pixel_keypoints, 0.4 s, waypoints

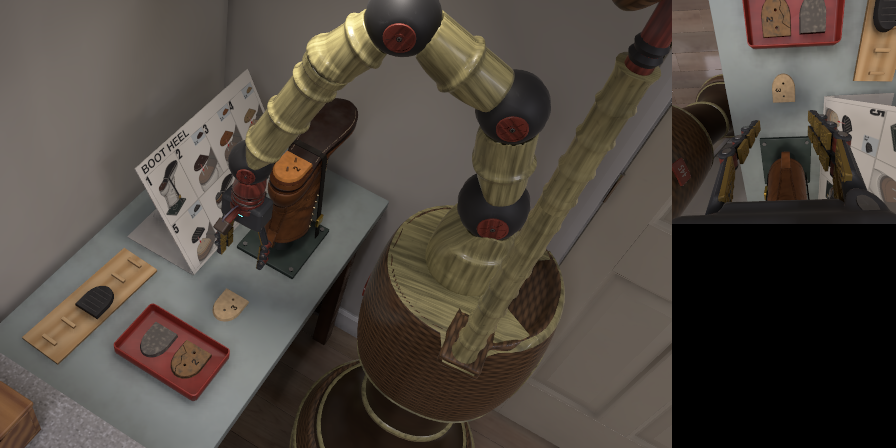R -197 60 1492, -15 62 77, -86 -46 20, 77. Camera 1372, 16 -62 -76

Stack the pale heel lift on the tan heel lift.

R397553541412616539376584538
